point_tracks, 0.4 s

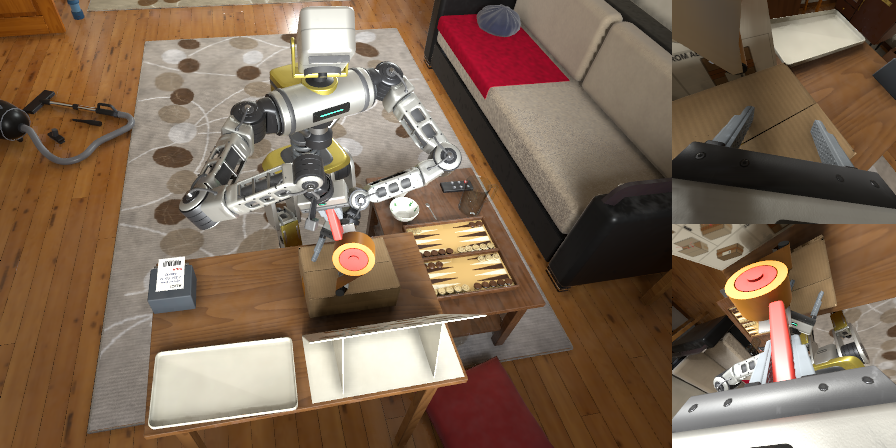R -6 -23 1129, 24 40 89, -97 14 19, 22. L -23 117 1338, -40 91 8, -86 -41 30, 80. Base. Camera 1215, 4 -65 -76
0: (319.4, 190.9, 1.023)
1: (340.7, 212.2, 1.125)
2: (324.1, 214.7, 1.133)
10: (344.0, 225.7, 1.329)
11: (312.6, 255.9, 1.353)
12: (342.1, 270.8, 1.323)
base: (0.000, 0.000, 0.000)

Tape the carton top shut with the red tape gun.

0: (372.0, 185.6, 1.034)
1: (382.1, 197.4, 1.148)
2: (369.9, 200.4, 1.151)
10: (343.9, 227.2, 1.334)
11: (313.1, 257.3, 1.360)
12: (342.6, 272.1, 1.331)
